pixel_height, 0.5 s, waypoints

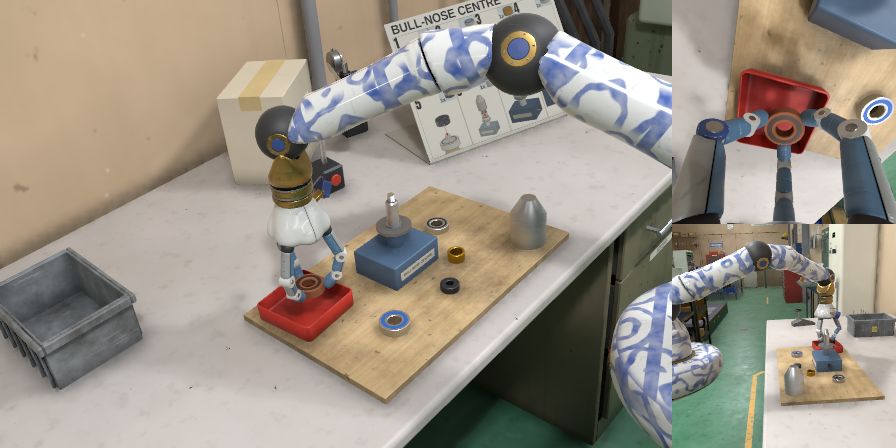R -126 666 904, -1 100 0, 57 0 -82, 41, tips 0 -28 146, 25 15 146, -24 14 146. Base. Camera 736, -7 53 85, 99 12 0

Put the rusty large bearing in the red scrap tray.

R308298037500501500486t500510496i486492494m514492494 B500500500
